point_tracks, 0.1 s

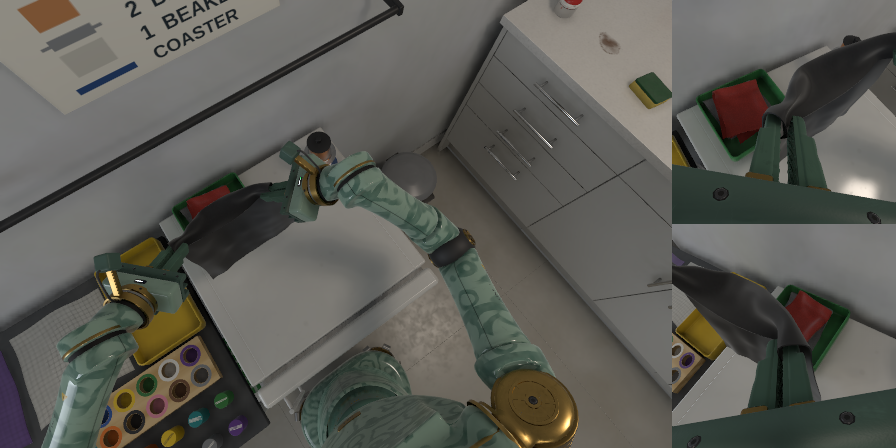R -130 -58 683, -78 5 62, 19 -93 31, 2. L -287 48 643, 14 -56 81, 98 16 -6, 8. Base. Camera 1795, 0 -31 -95
0: (314.0, 185.9, 0.608)
1: (266.4, 198.2, 0.680)
2: (269.1, 187.9, 0.686)
10: (137.6, 297.8, 0.545)
11: (184.3, 250.6, 0.642)
12: (169.5, 248.0, 0.644)
base: (0.000, 0.000, 0.000)

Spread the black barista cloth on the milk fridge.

0: (313.1, 185.7, 0.616)
1: (266.4, 197.9, 0.688)
2: (268.8, 188.6, 0.694)
10: (139.1, 296.3, 0.553)
11: (184.9, 250.2, 0.651)
12: (171.1, 247.7, 0.652)
